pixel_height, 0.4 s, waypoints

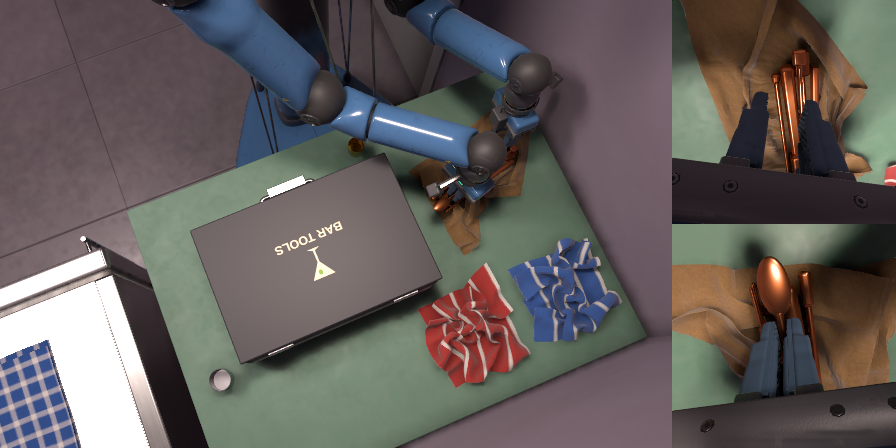R 263 1301 371, -5 100 -5, -62 1 78, 8. L 360 1252 483, 5 99 -13, 38 -14 -91, 28. Base. Camera 1339, 0 97 22, 100 0 0

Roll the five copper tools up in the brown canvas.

R459188070500501501516 L513149088504500501503 B500500500
